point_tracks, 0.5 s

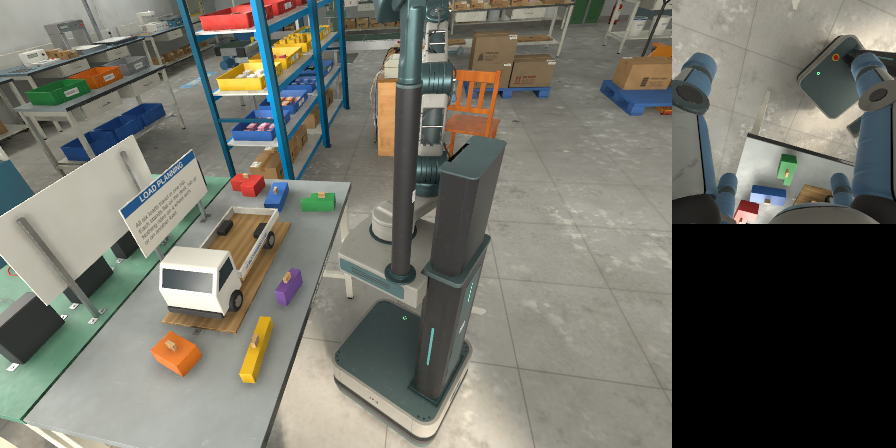R 345 -480 1269, 8 79 61, -61 52 -59, 160, tips 0 -93 158, 93 0 158, 0 93 158, -93 0 158. Base. Camera 848, -8 -79 -61
0: (431.4, 57.9, 1.196)
1: (439.0, 86.2, 1.323)
2: (416.9, 100.6, 1.215)
3: (0.000, -0.093, 0.158)
4: (0.093, 0.000, 0.158)
5: (0.000, 0.093, 0.158)
6: (-0.093, 0.000, 0.158)
base: (0.000, 0.000, 0.000)

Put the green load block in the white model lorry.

0: (421.4, 59.0, 1.193)
1: (429.9, 88.1, 1.312)
2: (407.2, 100.7, 1.221)
3: (0.000, -0.079, 0.157)
4: (0.079, 0.000, 0.157)
5: (0.000, 0.079, 0.157)
6: (-0.079, 0.000, 0.157)
